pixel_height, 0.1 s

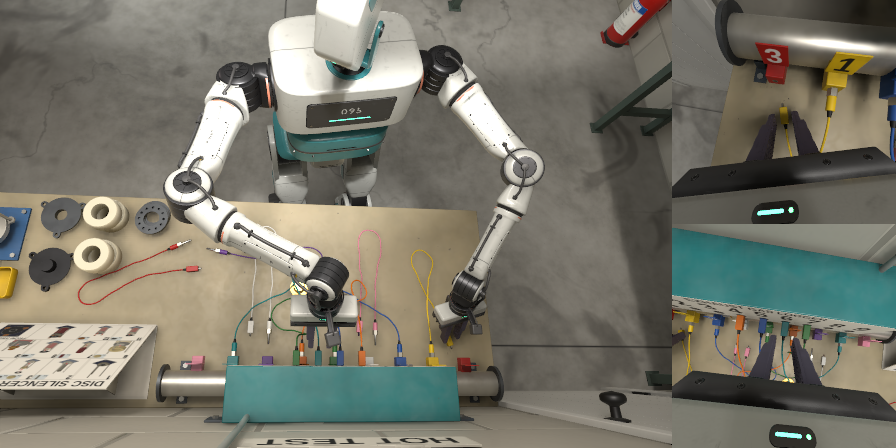R 50 943 42, 0 93 -37, -100 1 1, 29. L 440 1179 69, 13 91 -40, -96 0 -29, 29. Base. Camera 1214, 9 94 32, 100 -9 0

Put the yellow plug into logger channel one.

R319340271 L448337017500500500500
